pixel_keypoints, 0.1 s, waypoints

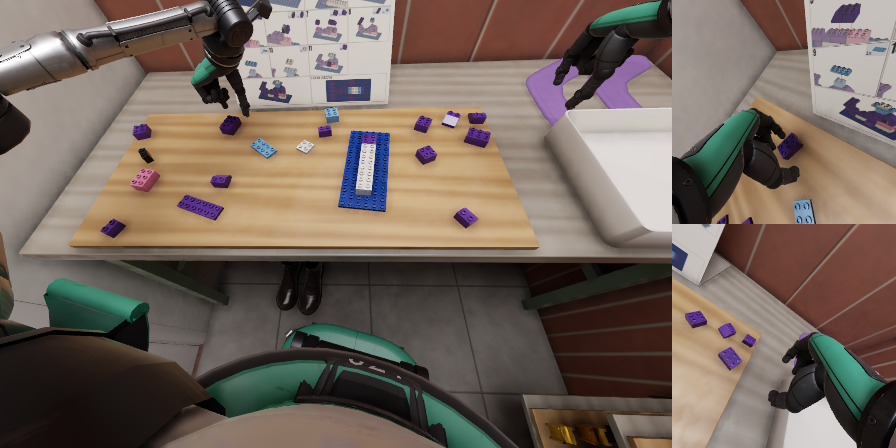R 399 -234 408, 5 47 88, 10 -88 47, 32, tips 15 14 124, 15 79 125, 6 43 74, -10 40 66, -21 39 60. L -241 -278 561, 4 48 88, 88 40 -26, 32, tips 15 -15 124, 15 -79 125, 6 -44 74, -10 -40 66, -22 -39 60. Base. Camera 421, -4 -49 -87

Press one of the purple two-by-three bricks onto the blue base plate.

R802160501734310502723285497t500501500m500500500r500500499l500500500 L368241520402327521387322512t500500500i500500500m500500499r500500500l500500500 B500500500
